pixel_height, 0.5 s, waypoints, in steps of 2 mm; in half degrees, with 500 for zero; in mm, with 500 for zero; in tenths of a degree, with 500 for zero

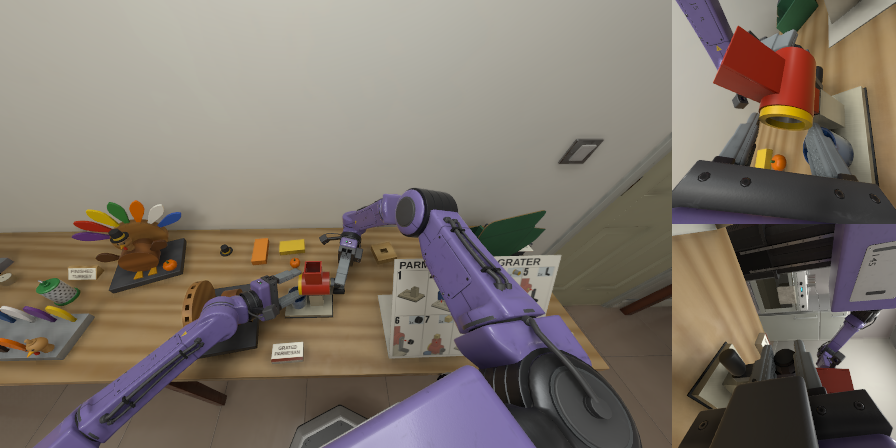R 12 573 335, -24 22 -95, 0 -97 -23, 26. L -114 574 332, 69 36 63, 2 86 -52, 59. Base. Camera 1547, 0 71 71, 100 0 0

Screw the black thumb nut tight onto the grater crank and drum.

R340281487523500501513 L296283486479501499490 B500500500
